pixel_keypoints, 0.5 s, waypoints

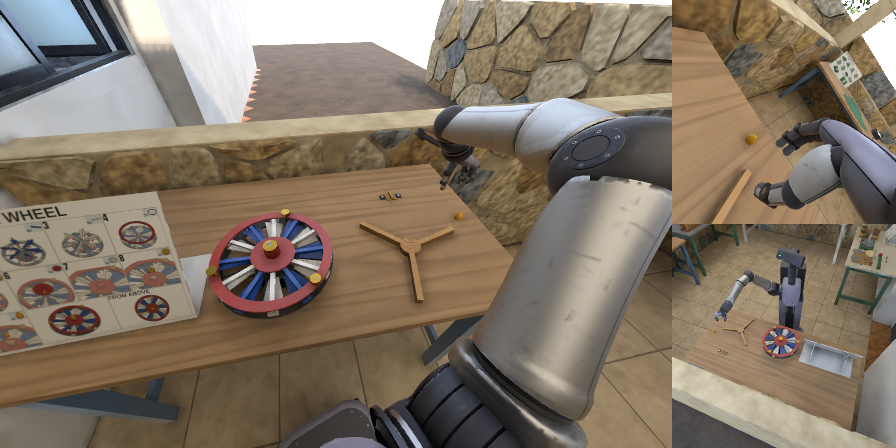R 318 -109 612, -1 70 71, 93 -25 27, 47, tips 13 9 104, 20 69 105, 5 69 106, -9 34 56. Base. Head -26 46. Camera 540, 0 -70 -72

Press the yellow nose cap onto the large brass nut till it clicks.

R649407654621462634639453636t499500500i500499500m500501500r500500499 B500500500 E500500
